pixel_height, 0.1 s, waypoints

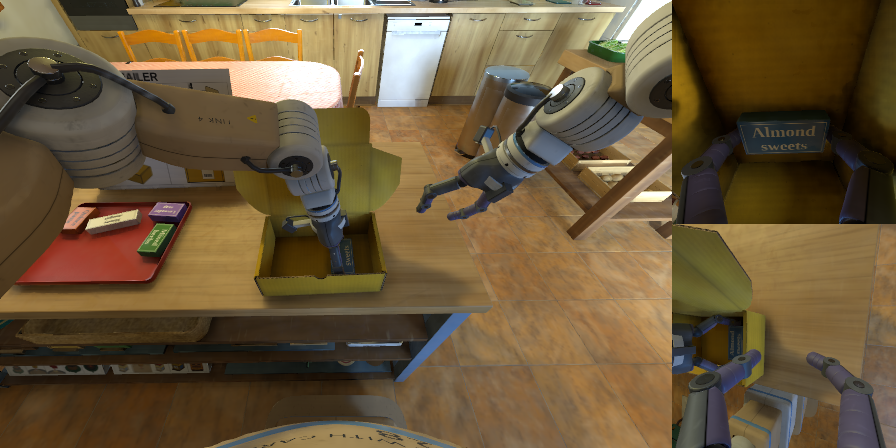R 194 338 333, -34 91 24, 94 34 4, 53, tips 0 -35 146, 0 34 147. L 12 462 317, 22 98 1, -5 0 100, 90, tips 0 54 146, 0 -53 147. Base. Head 0 48. Camera 482, 0 75 67, 100 0 0

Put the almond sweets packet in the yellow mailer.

R438210144501500499499t500500500i500500500 L340255021500500500508t500505500i500495500 B500500501 E499498
